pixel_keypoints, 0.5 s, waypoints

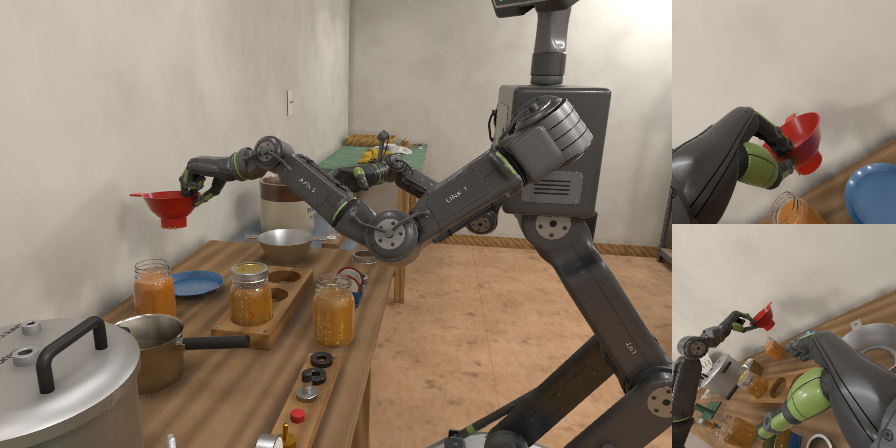R 17 -96 1331, -19 42 -89, -98 -5 18, 96, tips 15 -12 123, 21 106 124, 4 106 125, -13 107 122, -28 104 102. L -305 -54 1116, -54 76 37, 80 60 -7, 0, tips 15 -38 123, 24 -50 125, 7 -52 124, -10 -43 56, -22 -42 51. Base. Camera 500, 1 -96 -27

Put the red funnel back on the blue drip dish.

R513419500528444500483441500t500500500 L397465587376528581369521580t502483494i497510496m499508496r500500500l500500500 B500500500
